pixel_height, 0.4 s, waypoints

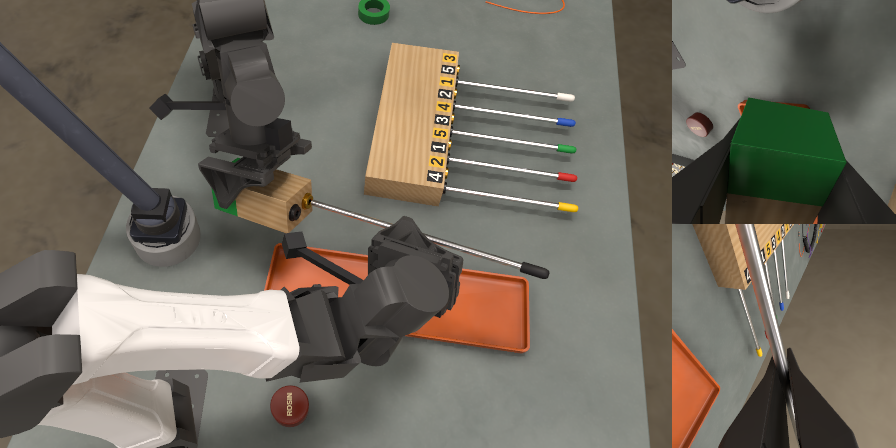R 88 615 371, 50 32 81, -3 -92 38, 7. L -129 662 457, 7 91 -41, 50 33 80, 60. Camera 781, 1 85 52, 100 -1 0

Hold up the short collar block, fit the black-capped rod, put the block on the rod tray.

R403225165500500500493 L238190119500499501490
